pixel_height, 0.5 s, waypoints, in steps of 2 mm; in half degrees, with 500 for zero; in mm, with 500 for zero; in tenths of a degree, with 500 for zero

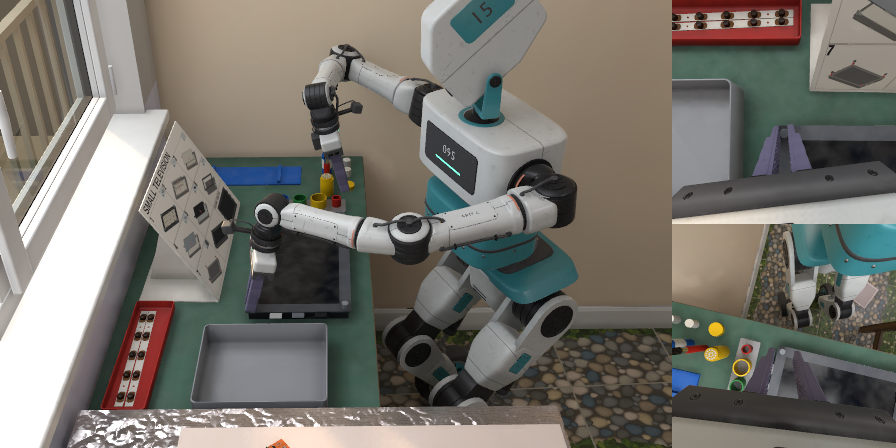R 12 1065 1687, 24 97 3, 10 0 -100, 34. L -204 1164 1330, -24 97 -3, -15 0 99, 14. Base. Camera 1949, 0 58 82, 100 1 0

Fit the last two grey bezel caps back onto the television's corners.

R342182442500500500500 L250301393501500500486 B500500500
